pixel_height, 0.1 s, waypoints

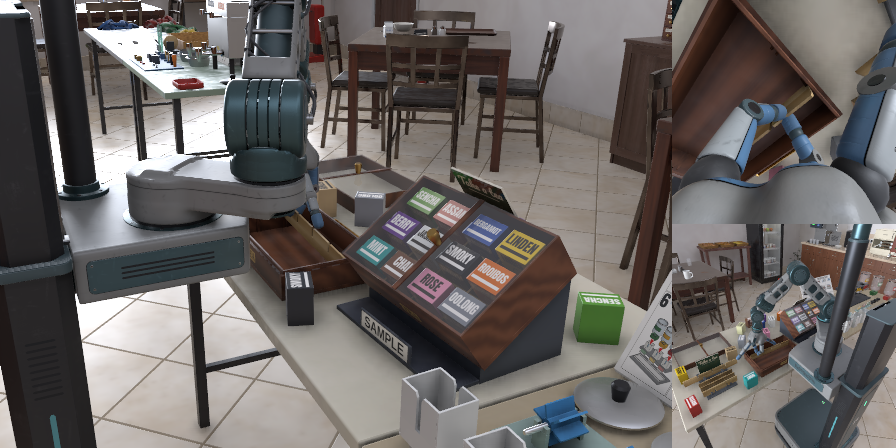R -86 524 1414, -1 100 4, 90 -1 44, 0, tips 0 -8 157, 127 0 135, 0 8 157, -125 0 137. Base. Camera 594, 0 37 93, 100 -1 0

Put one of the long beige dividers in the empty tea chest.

R293209066501500501501t500524484i499500501m500463468r499500499 B500500500
